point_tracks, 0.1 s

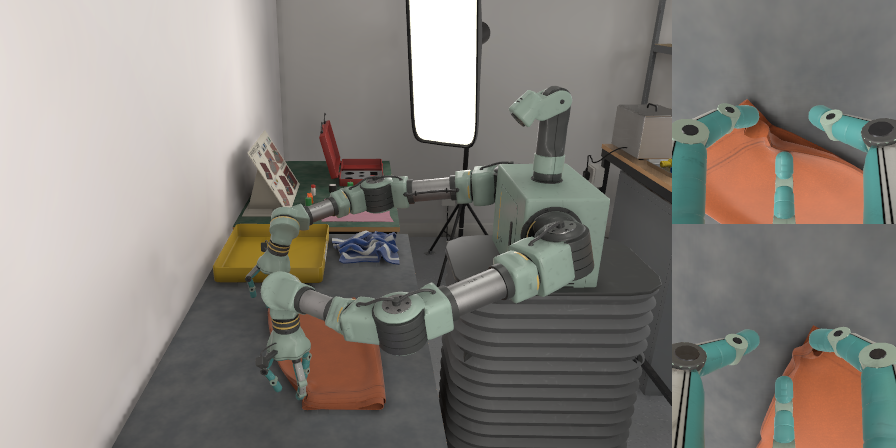R -204 210 1660, -27 89 36, 96 27 5, 51, tips 0 -33 146, 29 17 146, -29 17 147. L -96 361 1284, 7 93 35, -100 5 7, 51, tips 0 33 147, 29 -17 146, -29 -16 147. Base. Camera 1542, -2 -93 -37
0: (274.2, 259.6, 1.616)
1: (252.5, 292.3, 1.658)
2: (276.3, 298.9, 1.662)
3: (0.000, -0.033, 0.146)
4: (0.029, 0.017, 0.146)
5: (-0.029, 0.017, 0.147)
10: (286.9, 338.3, 1.242)
11: (276.5, 385.0, 1.287)
12: (307.9, 384.2, 1.282)
13: (0.000, 0.033, 0.147)
14: (0.029, -0.017, 0.146)
15: (-0.029, -0.016, 0.147)
base: (0.000, 0.000, 0.000)

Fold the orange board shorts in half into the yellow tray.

0: (275.1, 255.9, 1.609)
1: (253.1, 288.7, 1.652)
2: (276.9, 295.3, 1.656)
3: (0.000, -0.034, 0.147)
10: (290.2, 333.9, 1.238)
11: (277.6, 380.1, 1.284)
12: (309.2, 380.3, 1.280)
13: (0.000, 0.034, 0.147)
14: (0.029, -0.017, 0.147)
15: (-0.030, -0.017, 0.147)
